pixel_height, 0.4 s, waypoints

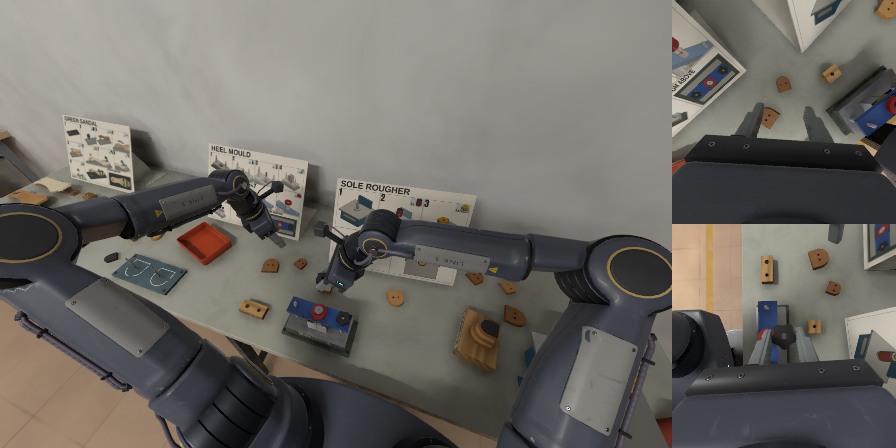R -28 511 321, -48 87 13, 26 0 97, 33. L -172 533 481, 31 94 16, 45 0 -89, 58. Base. Camera 711, 0 71 71, 100 0 0

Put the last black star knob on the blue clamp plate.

R293290174500478500467 L277235178500500500500 B500500500
